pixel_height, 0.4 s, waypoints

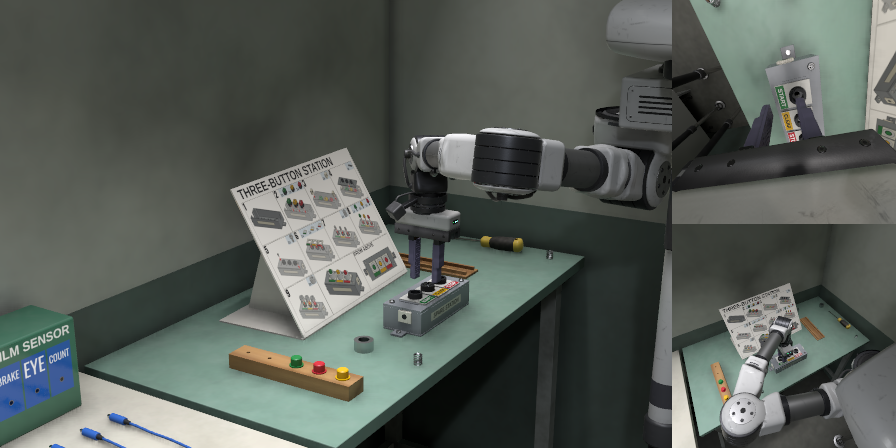R 157 571 1639, -2 100 -3, -83 0 56, 34. Camera 675, 0 28 96, 100 1 0

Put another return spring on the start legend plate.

R419312085488500507500
